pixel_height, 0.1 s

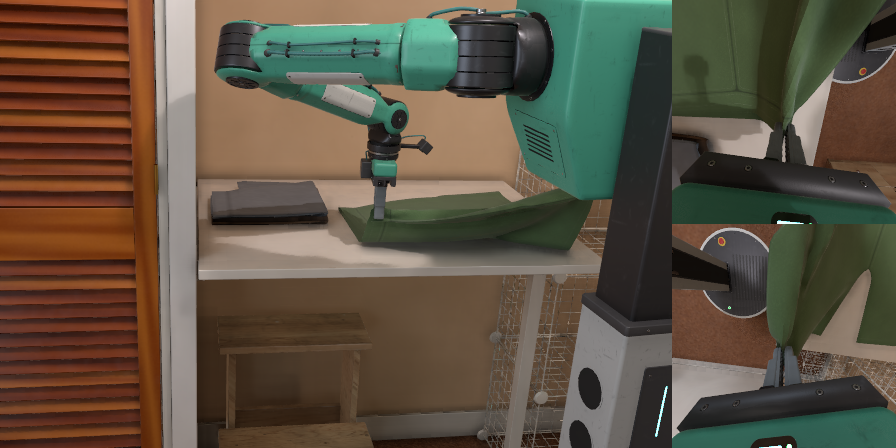R 554 444 1618, 0 100 1, -48 -1 88, 4. L 119 529 1622, 0 100 0, 6 0 -100, 5. Base. Camera 620, 2 33 95, 100 -5 0

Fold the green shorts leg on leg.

R586184174499500500497 L377212088499500500498 B537500500
